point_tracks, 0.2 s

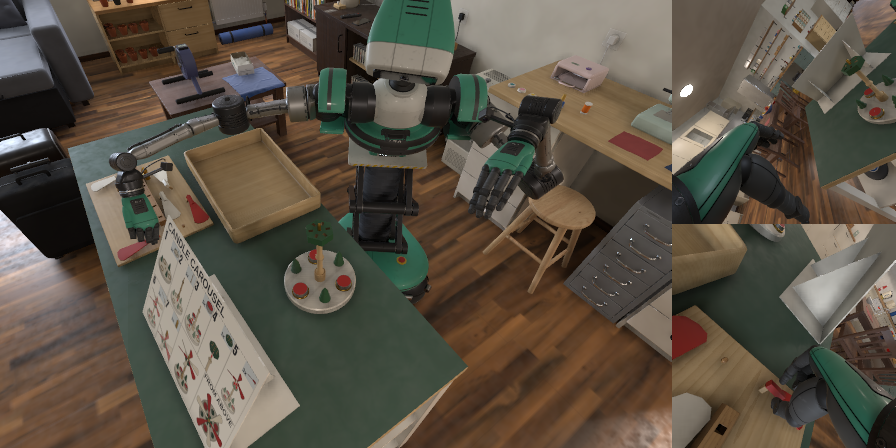R -529 36 1024, -27 65 71, 58 70 -42, 11, tips 15 28 124, 16 65 125, 6 44 74, -10 40 66, -22 39 60. L 318 -42 755, -11 92 39, 69 -21 69, 96, tips 15 12 123, 21 -106 124, 4 -106 125, -13 -107 122, -28 -104 102. Base. Camera 834, 2 -67 -74
0: (145.5, 207.0, 0.939)
1: (147.8, 231.8, 1.031)
2: (151.7, 239.5, 1.018)
3: (0.015, 0.028, 0.124)
4: (0.016, 0.065, 0.125)
5: (0.006, 0.044, 0.074)
6: (-0.010, 0.040, 0.066)
7: (-0.022, 0.039, 0.060)
10: (502.4, 146.2, 0.709)
11: (496.6, 198.6, 0.795)
12: (474.2, 208.2, 0.715)
13: (0.015, 0.012, 0.123)
14: (0.021, -0.106, 0.124)
15: (0.004, -0.106, 0.125)
16: (-0.013, -0.107, 0.122)
17: (-0.028, -0.104, 0.102)
base: (0.000, 0.000, 0.000)

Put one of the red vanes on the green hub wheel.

0: (145.6, 208.4, 0.943)
1: (147.8, 233.0, 1.034)
2: (151.7, 240.8, 1.021)
4: (0.015, 0.065, 0.125)
5: (0.006, 0.043, 0.074)
7: (-0.021, 0.039, 0.060)
10: (502.5, 146.3, 0.709)
11: (496.7, 198.7, 0.795)
12: (474.3, 208.2, 0.715)
